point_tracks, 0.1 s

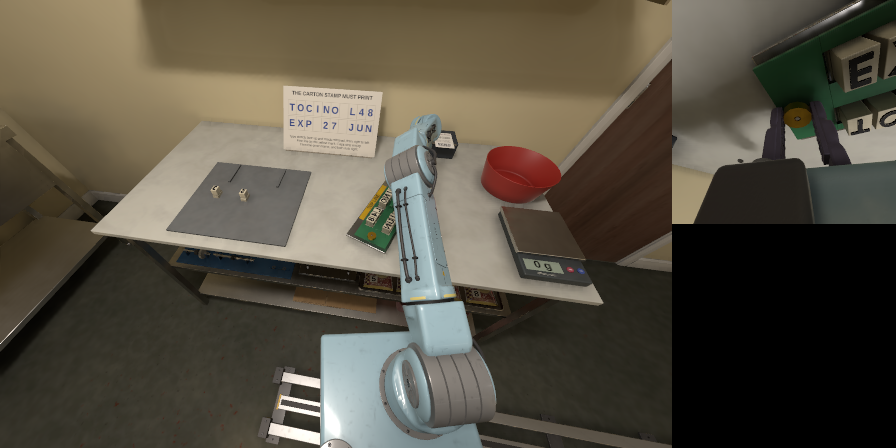R 294 -191 937, 0 63 78, -68 57 -46, 26. Base. Camera 1450, 0 -63 -78
0: (418.6, 147.4, 0.844)
1: (413.4, 171.3, 0.948)
2: (407.0, 177.0, 0.927)
base: (0.000, 0.000, 0.000)

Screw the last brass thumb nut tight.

0: (419.0, 146.9, 0.846)
1: (414.4, 170.0, 0.953)
2: (406.7, 177.3, 0.926)
